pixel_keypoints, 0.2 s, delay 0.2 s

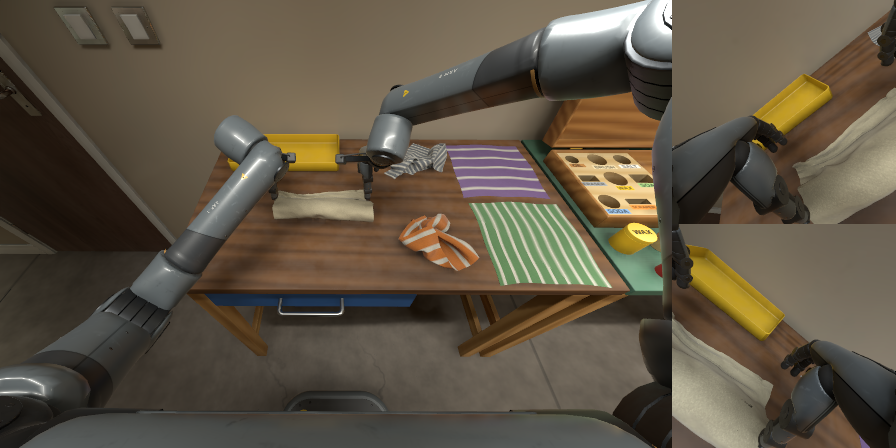R 80 -116 691, 1 61 79, -1 -79 61, 85, tips 16 -4 124, 28 97 125, 6 97 125, -17 98 122. L -159 -116 691, 0 61 79, 0 79 -61, 85, tips 17 4 124, 28 -97 125, 6 -97 125, -17 -97 121. Base. Head 0 52. Camera 1416, 0 -62 -79

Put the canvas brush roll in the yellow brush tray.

R534391475531469477528427479t500500500i500499500m500500500r500500500 L428389479435467480441426483t500500500i500500500m500499500r500500500 B500500500 E501500
